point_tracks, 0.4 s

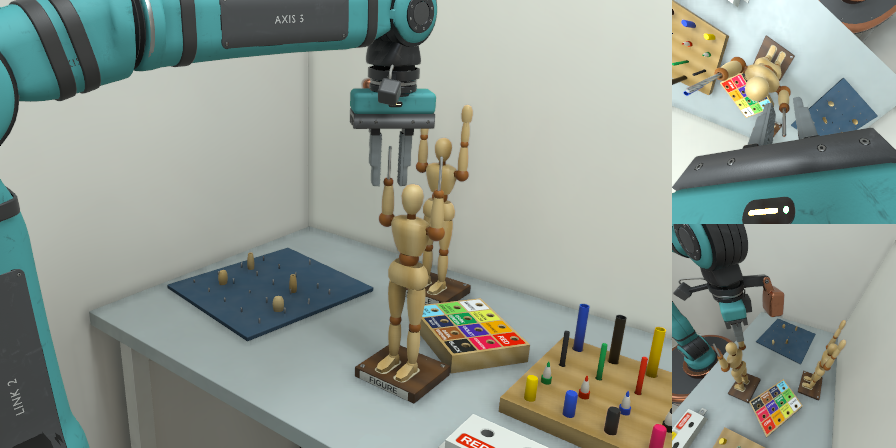R 75 -68 956, -2 94 34, -100 2 -9, 27. Camera 577, 2 -94 -34
0: (391.9, 90.2, 0.914)
1: (404.3, 175.2, 0.958)
2: (371.6, 175.6, 0.954)

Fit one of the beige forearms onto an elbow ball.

0: (391.4, 74.8, 0.915)
1: (403.8, 160.5, 0.958)
2: (371.2, 160.7, 0.954)
